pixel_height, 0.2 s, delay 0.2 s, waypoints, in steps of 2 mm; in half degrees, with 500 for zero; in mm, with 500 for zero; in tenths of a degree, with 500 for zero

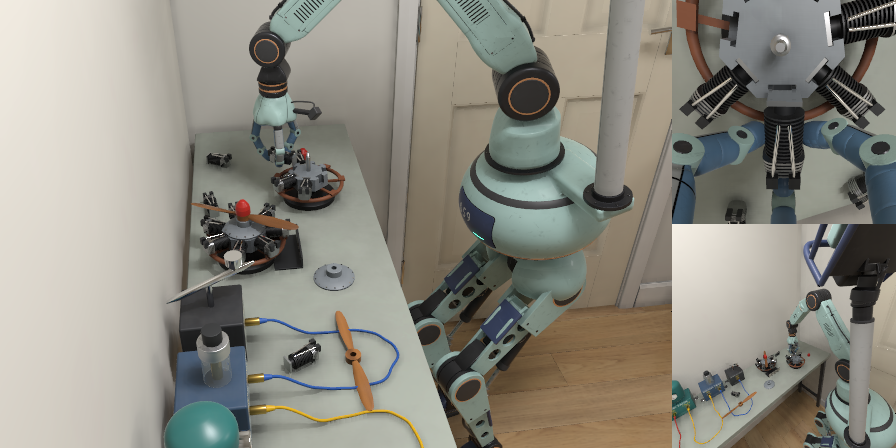R -129 726 1311, 0 100 0, -74 0 -67, 26, tips 0 -22 146, 19 11 146, -17 9 145. Base. Camera 1618, 0 57 82, 100 0 0

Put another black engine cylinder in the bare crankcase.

R277156444500500500485t500509497i491491495m506496498 B500500500
